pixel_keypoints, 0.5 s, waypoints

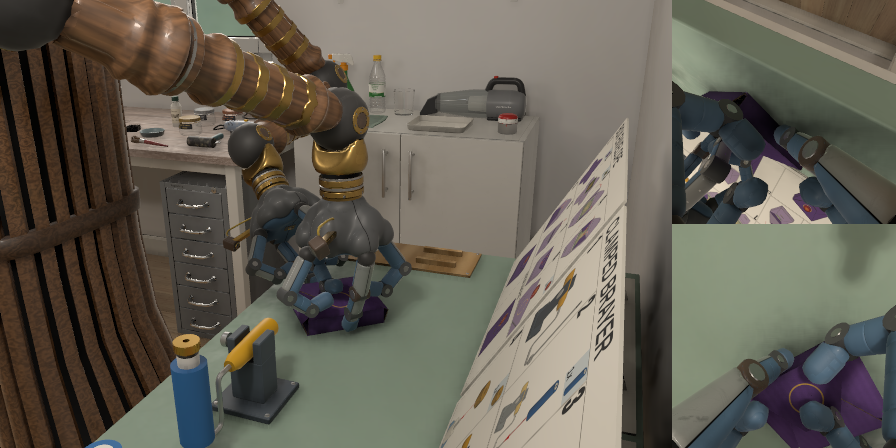R 18 134 943, 6 96 28, -48 -22 85, 14, tips 0 0 179, 34 0 133, 0 34 132, -34 0 132. L -28 96 1071, 43 83 -36, -35 52 78, 14, tips 0 0 179, 34 0 132, 0 -34 132, -34 0 132. Base. Camera 475, -2 -94 -35

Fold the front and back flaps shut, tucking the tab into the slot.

R508523498518648500507638496t500501499i500500500m500500500r500500500 L452497500478597502486580498t500505502i500500500m500500500r500500500 B500500500
